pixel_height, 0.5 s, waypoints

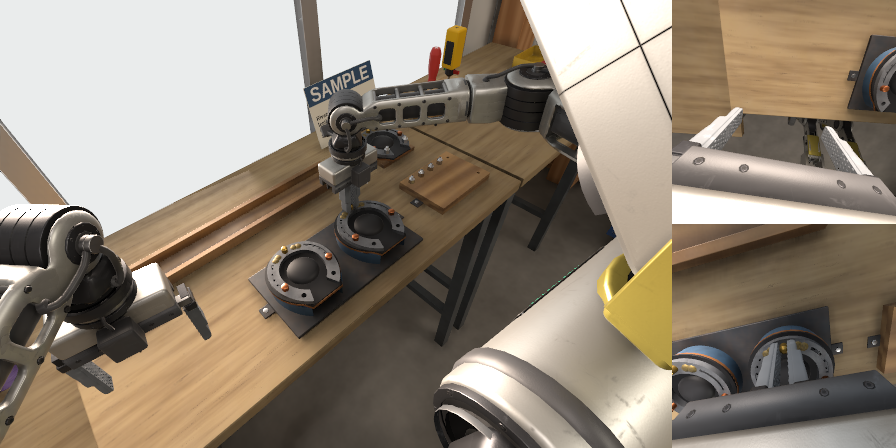R -2 514 557, 0 100 0, 75 0 66, 11. L -248 415 193, 0 100 0, 85 0 53, 110. Base. Camera 582, -4 72 70, 100 6 0

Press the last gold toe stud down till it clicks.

R349202069499500500515 L155353167 B500500500
